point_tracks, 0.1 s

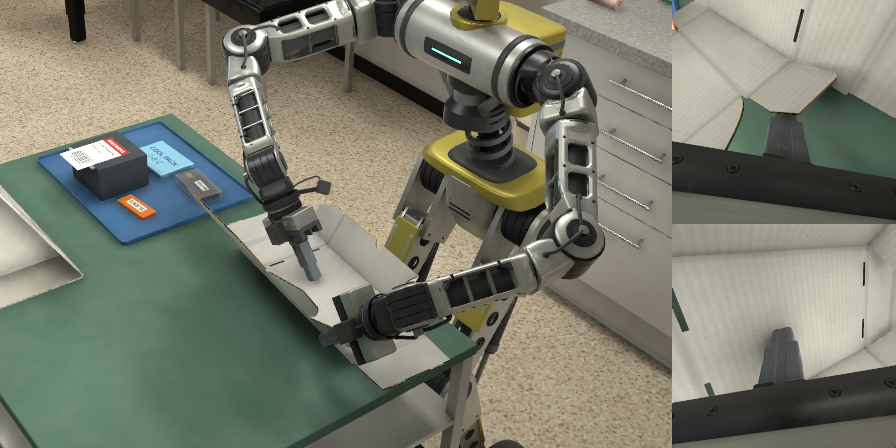R -42 89 1798, 39 90 18, 54 -7 -84, 0. L -12 182 1597, -57 30 76, 37 93 -9, 0. Base. Camera 1093, 4 -83 -56
0: (285.4, 211.8, 1.776)
1: (309.0, 272.3, 1.806)
2: (314.9, 272.1, 1.789)
10: (372.7, 319.8, 1.505)
11: (330.0, 342.7, 1.596)
12: (325.4, 331.0, 1.598)
base: (0.000, 0.000, 0.000)

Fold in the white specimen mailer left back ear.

0: (287.3, 216.2, 1.782)
1: (311.0, 275.8, 1.815)
2: (316.9, 275.8, 1.799)
10: (379.7, 297.1, 1.518)
11: (340.7, 326.6, 1.608)
12: (335.7, 315.2, 1.611)
